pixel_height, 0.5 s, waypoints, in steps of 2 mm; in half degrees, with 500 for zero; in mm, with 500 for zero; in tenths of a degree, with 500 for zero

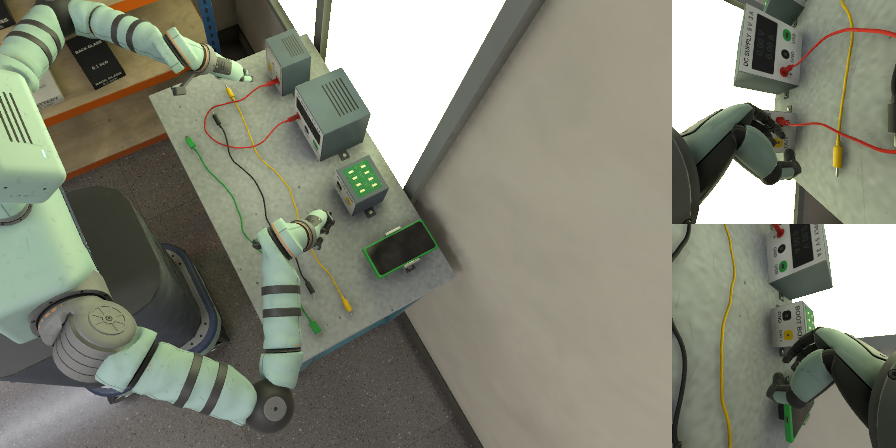R 71 1096 341, 38 91 -15, 40 -2 92, 9, tips 14 24 90, 14 55 91, 5 36 62. L -147 1094 733, 6 91 42, -99 2 11, 9, tips 14 -24 90, 15 -55 92, 6 -37 62. Base. Camera 1971, 8 94 32, 100 -9 0

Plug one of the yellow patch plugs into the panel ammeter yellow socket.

R350300424498564495501t500499500i500500500m500500500 L228083426504439498500t500500500i500500500m500500500
